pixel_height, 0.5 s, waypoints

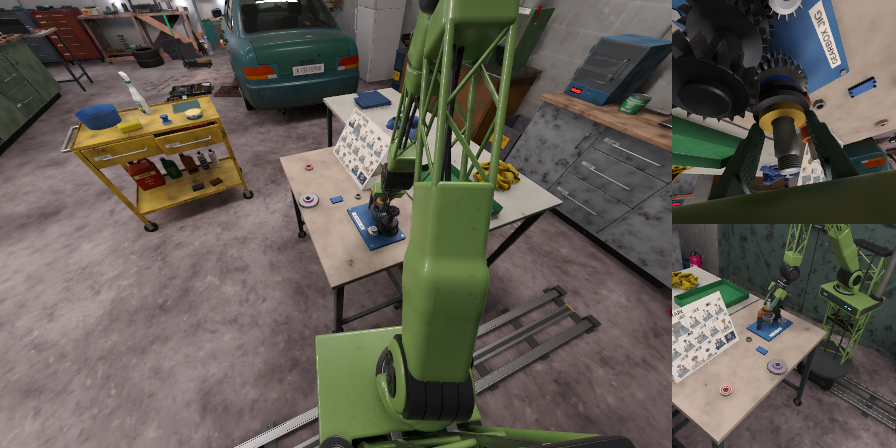R 198 656 701, 1 87 50, -100 0 3, 53. Base. Camera 793, 0 76 65, 100 0 0

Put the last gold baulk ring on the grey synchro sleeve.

R381198135500500500515
